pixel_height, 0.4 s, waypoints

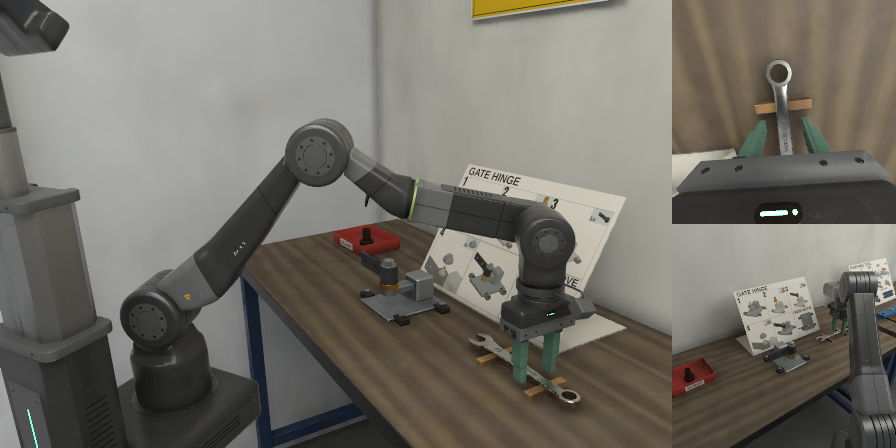R 296 479 748, 0 100 0, -91 0 -41, 50. Base. Camera 507, -1 29 96, 100 5 0

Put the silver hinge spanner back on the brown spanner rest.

R528333095500500500530 B500500500
